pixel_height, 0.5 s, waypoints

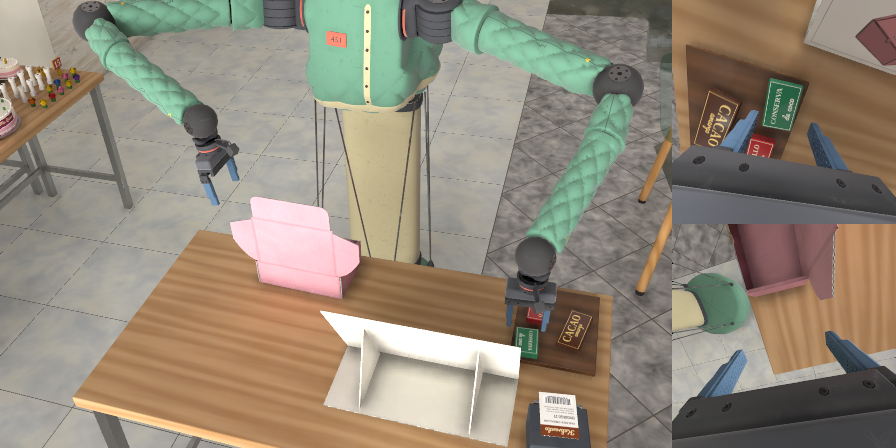R -374 1099 1627, 16 99 -6, -34 0 -94, 110. L 377 1263 1229, 0 100 0, -97 0 25, 69. Base. Camera 1346, -4 61 79, 100 6 0

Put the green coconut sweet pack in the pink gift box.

R224188246 L526340026500499500500
